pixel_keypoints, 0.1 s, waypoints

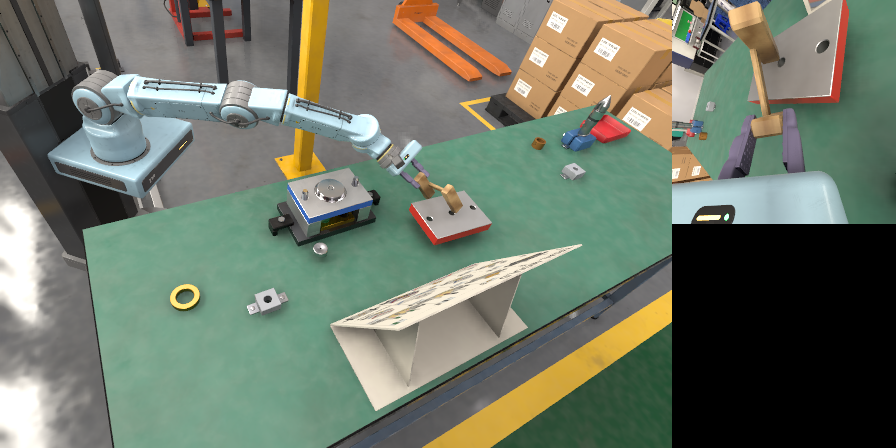R 218 -111 1044, 74 67 8, -67 74 -7, 29. Camera 765, 13 -66 -74

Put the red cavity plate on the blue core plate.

R546394506583431505573447505
